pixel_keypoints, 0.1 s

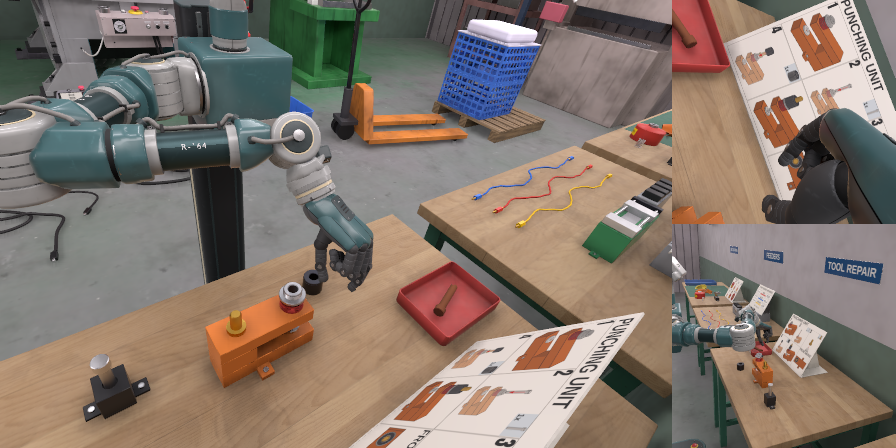R 4 87 564, -18 91 36, 94 27 -20, 19, tips 15 23 124, 15 70 125, 6 43 74, -10 40 67, -21 39 60. Base. Camera 593, 14 -78 -61

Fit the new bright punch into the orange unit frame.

R472478461445586449472597451t500499500i500500500m500501499l500500500 B500500500
